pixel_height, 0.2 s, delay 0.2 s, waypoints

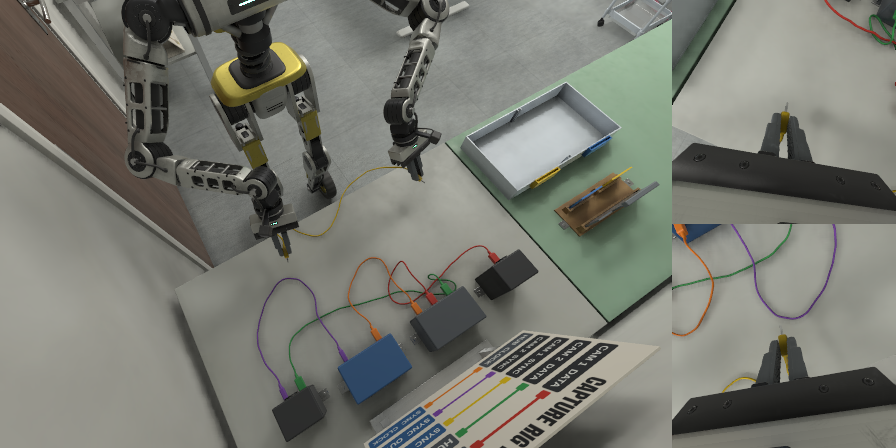R -160 845 300, 15 87 -47, -95 0 -31, 11. L 213 844 528, 36 87 -35, -71 1 -70, 11. Base. Camera 926, -2 91 40, 100 3 0

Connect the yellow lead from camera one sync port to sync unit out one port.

R301243081500474499489 L414178082500526500489 B501500500
